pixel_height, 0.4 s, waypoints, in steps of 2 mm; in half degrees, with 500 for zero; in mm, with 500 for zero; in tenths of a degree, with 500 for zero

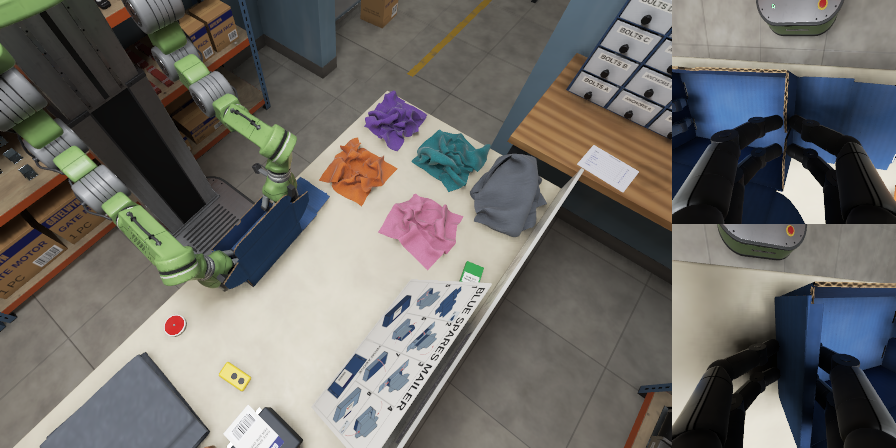R -305 985 355, 22 93 28, 57 -36 74, 8, tips 19 -12 145, 18 12 145, -18 11 145, -18 -12 146. L -181 939 522, -12 98 -16, 59 20 78, 6, tips 19 13 145, 18 -9 144, -18 -9 144, -18 11 145. Base. Camera 1806, -2 89 45, 100 2 0

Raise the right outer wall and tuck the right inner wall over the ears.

R235270411500500500492t500501500i500496499m500495498r500503499 L277205447497500503511t500503501i500493503m500493502r500505502 B500500500
